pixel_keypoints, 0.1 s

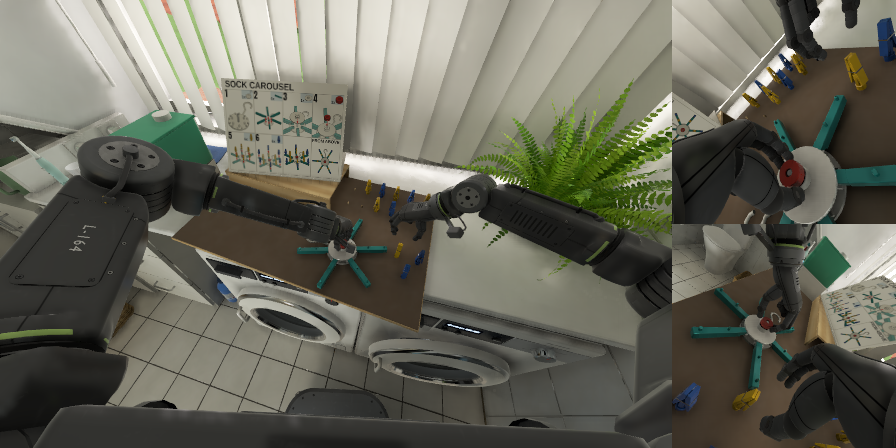R 189 26 609, 1 64 77, -89 -35 30, 42, tips 13 12 105, 19 66 106, 5 66 106, -9 34 56, -18 33 50. L 17 52 646, 0 65 76, -47 67 -57, 28, tips 12 -17 104, 20 -58 105, 6 -57 105, -8 -35 47, -18 -35 42. Base. Head 2 49. Camera 584, 0 -65 -76

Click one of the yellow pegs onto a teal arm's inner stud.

R577475495574525499557517490t500507500i500492500m500494500r500500500l500500500 L503475478497531475507510484t500502500i500496500m500494500r500501505l500501504 B500500500
